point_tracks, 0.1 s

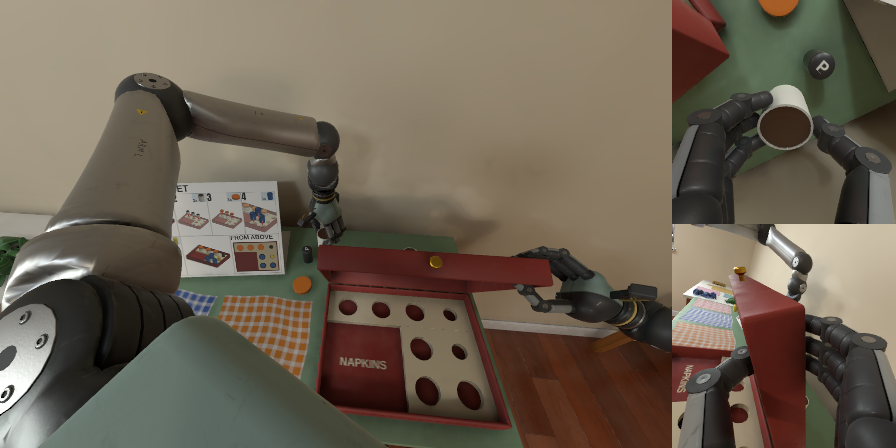R 358 89 458, -90 -39 18, 43 -86 27, 32, tips 0 -26 145, 23 24 146, 0 24 147, -23 24 147. L -32 32 738, 0 70 72, -74 -49 47, 47, tips 0 34 145, 23 -19 146, 0 -31 146, -23 -21 146. Base. Head 32 46. Camera 682, 0 -70 -72
0: (591.6, 298.0, 0.436)
1: (519.5, 282.3, 0.451)
2: (525.6, 257.2, 0.466)
3: (0.000, -0.026, 0.145)
4: (0.023, 0.024, 0.146)
5: (0.000, 0.024, 0.147)
6: (-0.023, 0.024, 0.147)
10: (323.3, 203.8, 0.652)
11: (317.0, 227.9, 0.754)
12: (332.6, 238.9, 0.723)
13: (0.000, 0.034, 0.145)
14: (0.023, -0.019, 0.146)
15: (0.000, -0.031, 0.146)
16: (-0.023, -0.021, 0.146)
base: (0.000, 0.000, 0.000)
head: (0.551, 0.799)

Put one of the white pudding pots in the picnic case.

0: (591.5, 298.0, 0.436)
1: (519.4, 282.1, 0.451)
2: (525.4, 257.3, 0.465)
3: (0.000, -0.025, 0.145)
6: (-0.023, 0.024, 0.146)
10: (313.2, 204.9, 0.631)
11: (309.3, 231.0, 0.729)
12: (322.3, 239.4, 0.706)
13: (0.000, 0.022, 0.142)
14: (0.023, -0.013, 0.144)
15: (0.000, -0.024, 0.145)
16: (-0.023, -0.015, 0.145)
base: (0.000, 0.000, -0.001)
head: (0.548, 0.798)
